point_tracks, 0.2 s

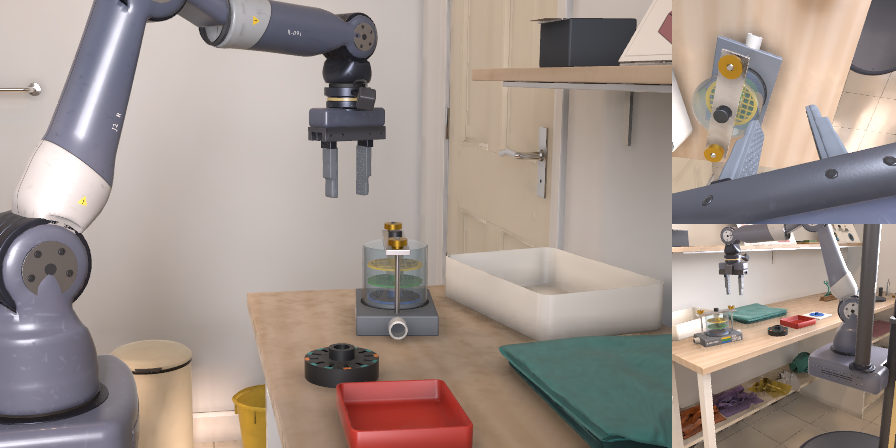R 17 -54 1360, 0 99 16, -82 9 -56, 46. Camera 391, 0 -99 -16
0: (346.4, 107.3, 1.341)
1: (363.7, 185.8, 1.379)
2: (328.1, 188.7, 1.341)

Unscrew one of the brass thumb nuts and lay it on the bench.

0: (368.3, 111.6, 1.398)
1: (388.9, 187.9, 1.420)
2: (347.4, 188.7, 1.413)
